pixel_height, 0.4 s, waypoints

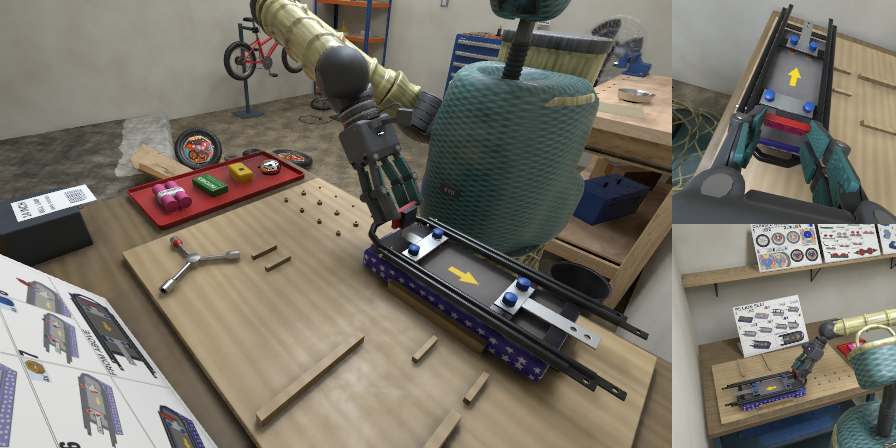R 116 300 507, 44 79 -44, -72 1 -69, 54. Camera 415, 3 56 83, 100 -5 0

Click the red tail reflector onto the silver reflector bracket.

R394212099500500500491
